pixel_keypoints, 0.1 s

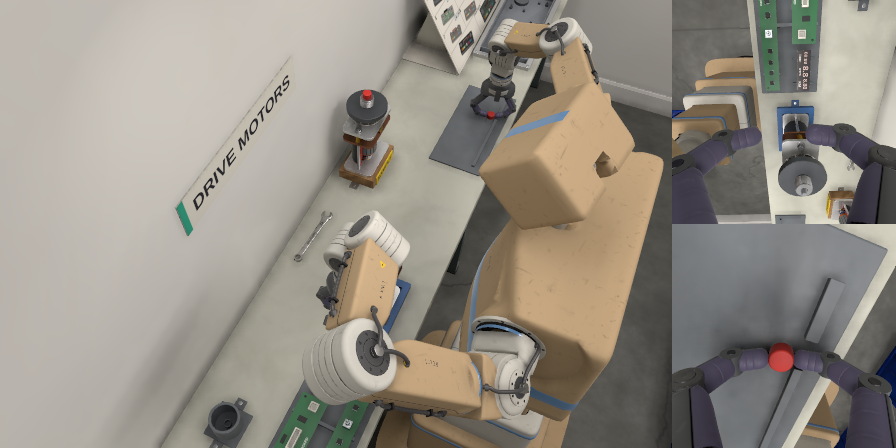R 454 -313 1854, 4 56 83, 98 14 -14, 20, tips 0 -21 130, 0 15 131. L 31 173 1176, 3 56 83, -90 -34 27, 37, tips 0 27 130, 0 -27 130. Base. Camera 1388, -4 -56 -83

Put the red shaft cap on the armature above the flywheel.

R660294500649339499657339501t500507497i500493495 Lt500501499i500499500 B500500500
